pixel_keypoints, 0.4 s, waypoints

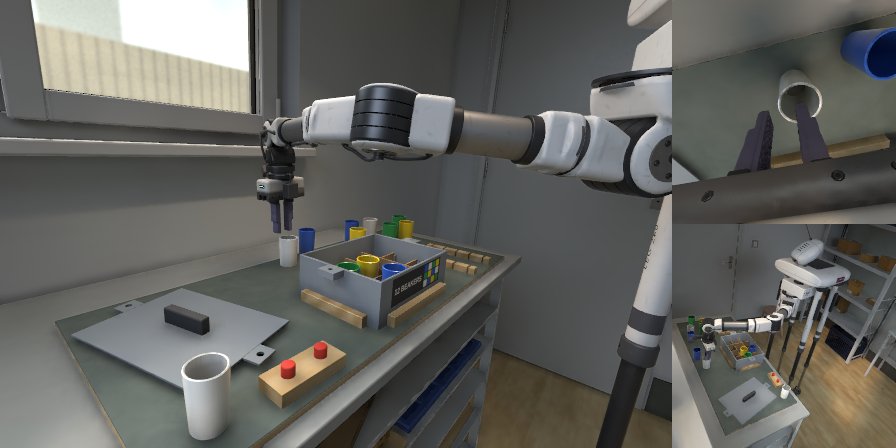R -134 7 829, -1 97 25, 66 -19 73, 24. Base. Camera 315, 4 -97 -22

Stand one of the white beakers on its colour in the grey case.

R444455508439528508453522508
